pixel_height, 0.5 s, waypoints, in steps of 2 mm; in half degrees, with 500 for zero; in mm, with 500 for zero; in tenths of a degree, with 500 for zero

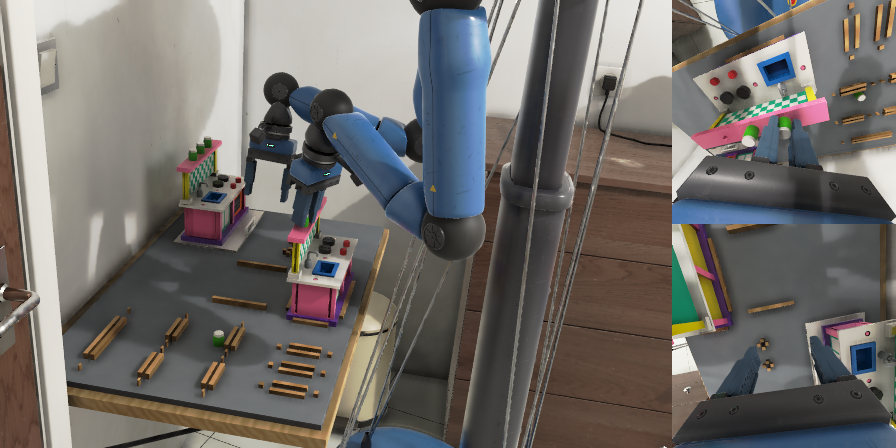R -110 613 1550, -10 98 -16, -98 -7 19, 70. L -21 569 1328, -17 98 14, -65 0 -76, 18. Base. Camera 1536, 3 40 92, 100 -7 0

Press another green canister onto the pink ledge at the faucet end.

R265192461500500500500 L303218481499500498482 B500500500
